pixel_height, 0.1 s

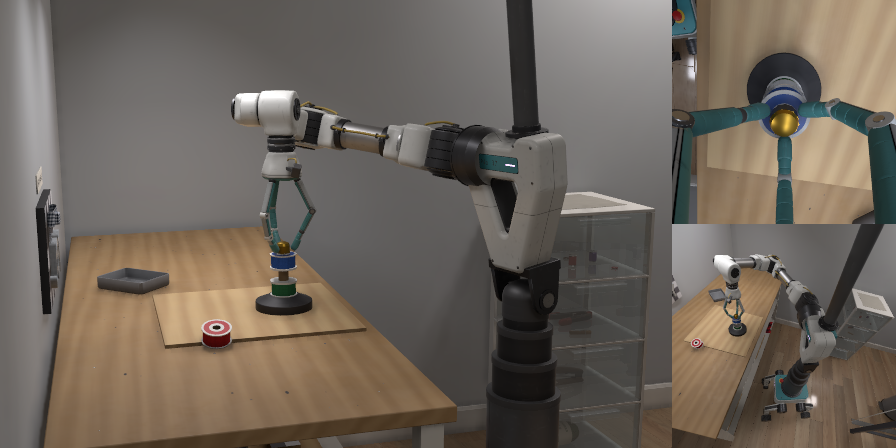R -116 391 1855, 0 100 0, -100 0 8, 33, tips 0 -23 199, 20 12 200, -20 12 200. Base. Camera 538, 0 18 98, 100 1 0

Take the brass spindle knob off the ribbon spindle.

R282244146500567500503t500499500i502501499m499500499
